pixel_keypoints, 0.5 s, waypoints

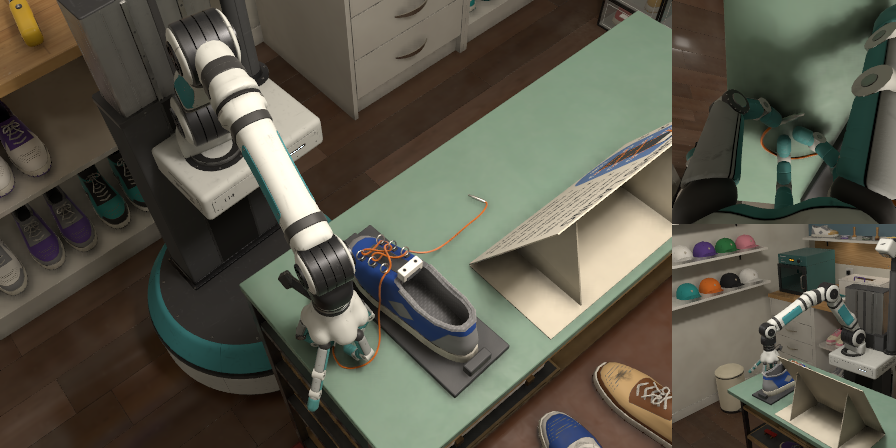R 6 204 1225, 9 58 81, 99 -1 -10, 21, tips 0 -18 132, 113 -37 129, 11 15 133, -11 15 132, -113 -36 129. Base. Camera 1114, -8 -58 -81

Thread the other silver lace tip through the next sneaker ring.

R493628502490677502511680501t500502499i498501502m499498499r501499499l501500501 B500501500
